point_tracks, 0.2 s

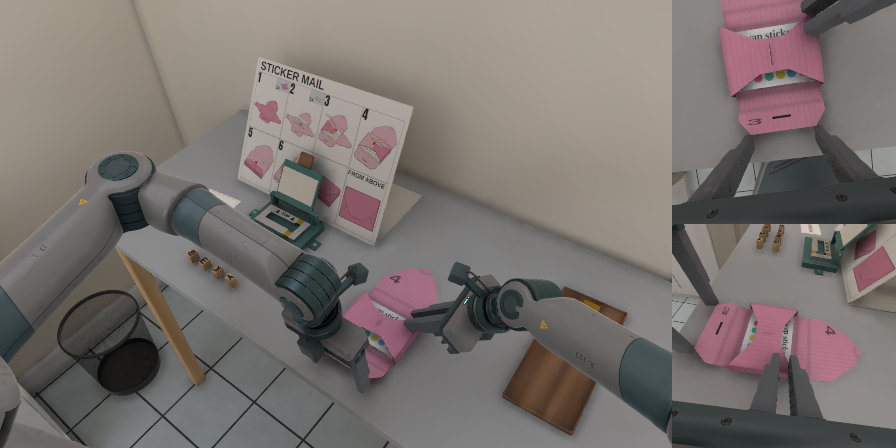R 142 173 957, -49 24 84, 60 -60 52, 13. L 6 247 917, 17 63 76, 79 38 -48, 88. Camera 845, -10 -71 -70
0: (460.9, 313.3, 0.857)
1: (409.9, 326.3, 0.949)
2: (419.6, 313.4, 0.966)
10: (326.1, 334.6, 0.826)
11: (364.4, 384.1, 0.891)
12: (314.2, 352.0, 0.943)

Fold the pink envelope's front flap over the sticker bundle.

0: (460.6, 315.2, 0.860)
1: (410.1, 328.6, 0.952)
2: (419.7, 315.7, 0.970)
10: (329.6, 323.6, 0.820)
11: (369.2, 372.1, 0.887)
12: (318.6, 340.6, 0.940)
